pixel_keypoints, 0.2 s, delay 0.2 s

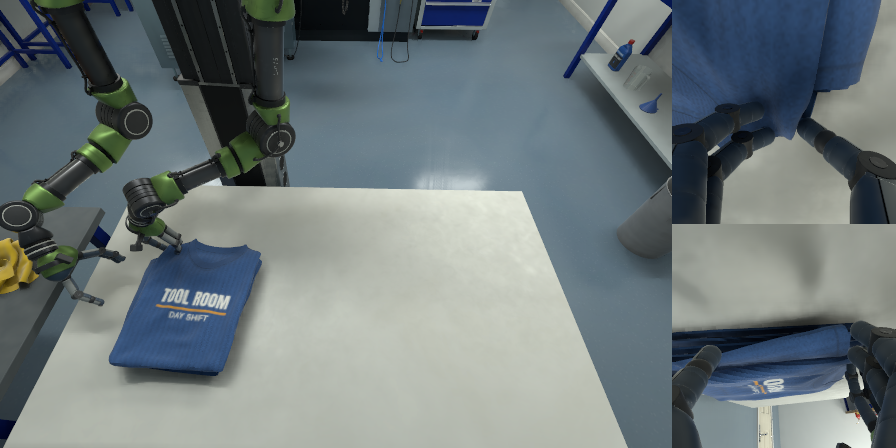R -616 149 870, 57 47 67, 4 -83 55, 108, tips 0 -63 146, 12 62 146, -12 62 147. L -495 70 959, 14 59 79, -98 0 17, 22, tips 0 20 145, 12 -24 146, -12 -14 146. Base. Camera 1677, 0 -58 -81

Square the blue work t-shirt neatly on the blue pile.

R222555500261617497283547502t500500500i500499501m500500500 L311495486329530487338531490t500494498i500506499m500504499 B500500500
